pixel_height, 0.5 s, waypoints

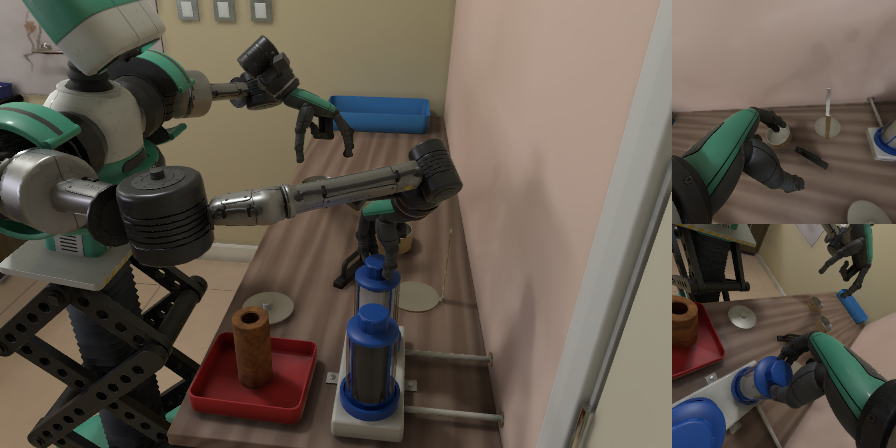R 69 456 700, 0 100 -1, -41 1 91, 38, tips 15 20 124, 24 72 126, 6 73 126, -10 40 66, -21 39 60. L -22 383 984, 11 94 -32, -94 0 -34, 84, tips 15 3 124, 23 -96 126, 7 -96 126, -10 -40 66, -21 -39 59. Base. Camera 656, 0 48 88, 100 0 0

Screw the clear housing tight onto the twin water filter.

R379262199500552499481t505544483i497477493m499478490r500500496l501500497 L324153273500500500501i500500500m500499500r500500500l500500500 B500500500
